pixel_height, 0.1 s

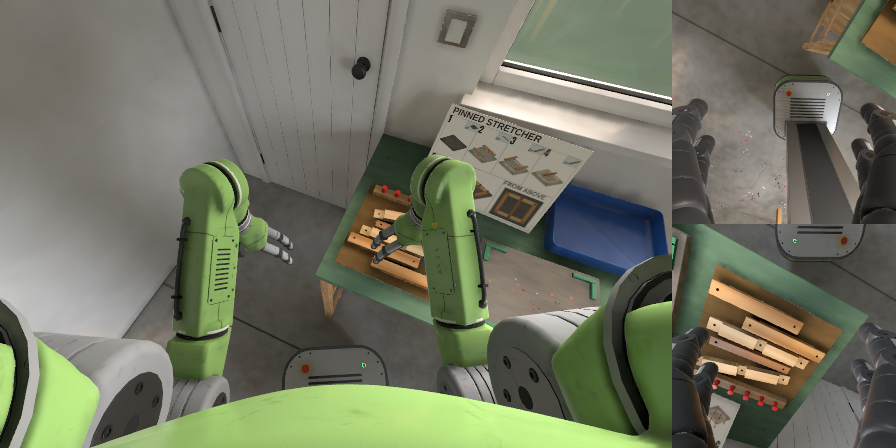R 164 604 263, 0 100 0, -100 0 -8, 126, tips 18 -73 147, 18 73 147, -18 73 147, -18 -73 147. L -180 595 247, 0 100 0, 100 0 5, 126, tips 18 74 147, 18 -74 147, -18 -74 147, -18 74 147. Base. Camera 876, 0 88 48, 100 0 0

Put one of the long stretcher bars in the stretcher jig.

R409240267500486500483t500512500i500489500m500489500r500511500 L256254281 B500500500
